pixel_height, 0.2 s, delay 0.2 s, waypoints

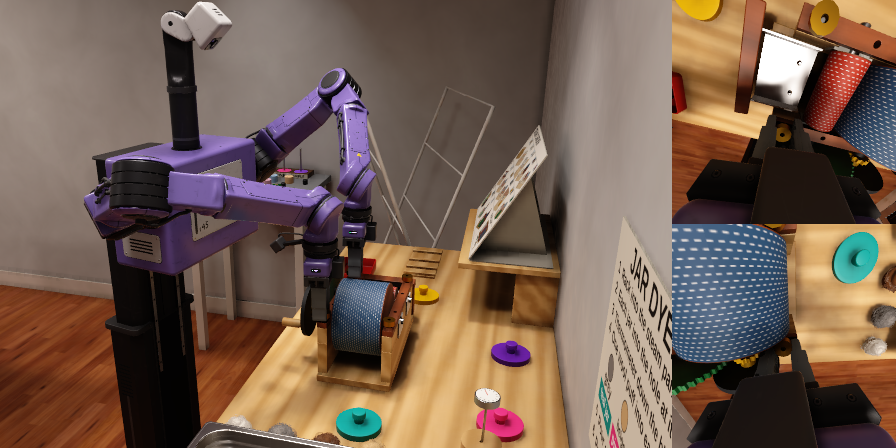R -31 548 1082, 0 100 0, -14 0 -99, 22. L 45 547 1292, 0 100 0, -16 0 -99, 23. Base. Camera 695, 0 32 95, 100 0 0

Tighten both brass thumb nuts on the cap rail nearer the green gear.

R320307153500499500510 L355267152500500500509 B500500500
